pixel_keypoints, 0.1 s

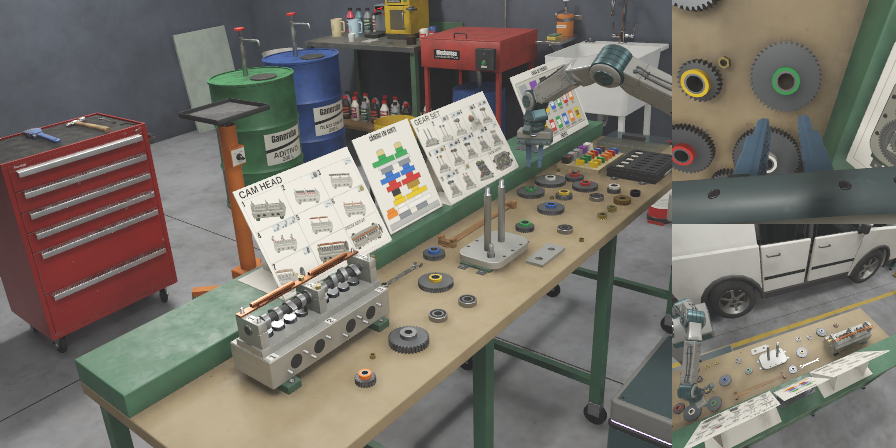R 683 -208 2352, 9 92 39, -88 -11 45, 25. Base. Camera 906, -9 -91 -40

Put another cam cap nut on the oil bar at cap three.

R705352521710402521697402520 B500500500
